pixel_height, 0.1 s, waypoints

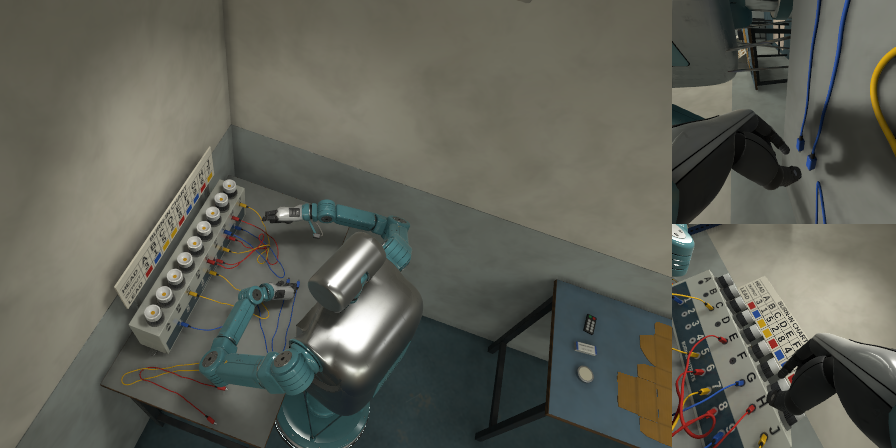R -51 1479 964, -69 71 18, -72 -63 -27, 13, tips 15 27 124, 16 66 126, 6 44 74. L 36 1677 801, 12 64 75, -99 0 16, 13, tips 15 -27 125, 15 -66 125, 6 -44 74. Base. Camera 1726, 11 83 54, 99 -14 0

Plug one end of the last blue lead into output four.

R268219246500500500501t500500501i500500500m500500500 L287283026500500500494t500495500i500504500m500501500 B500500500
